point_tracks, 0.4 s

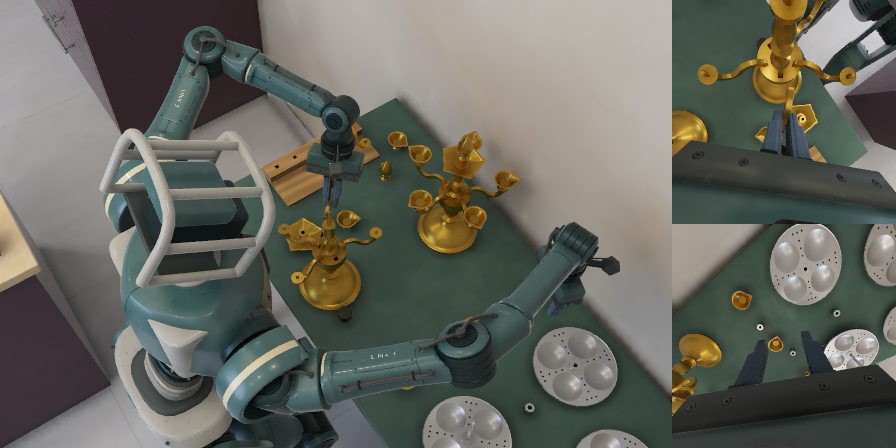R 413 144 1567, 0 52 85, 22 83 -51, 46. L -11 -50 1710, -10 79 60, -96 -22 14, 7. Base. Camera 2403, 0 -52 -86
0: (562.5, 267.6, 1.465)
1: (541.8, 282.3, 1.584)
2: (553.7, 312.1, 1.550)
10: (335.6, 151.4, 1.638)
11: (323.8, 198.0, 1.712)
12: (336.3, 200.9, 1.708)
base: (0.000, 0.000, 0.000)

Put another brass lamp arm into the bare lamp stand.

0: (562.6, 267.5, 1.465)
1: (541.9, 282.2, 1.584)
2: (553.9, 312.0, 1.550)
10: (331.3, 156.7, 1.624)
11: (325.7, 205.4, 1.695)
12: (335.4, 205.8, 1.695)
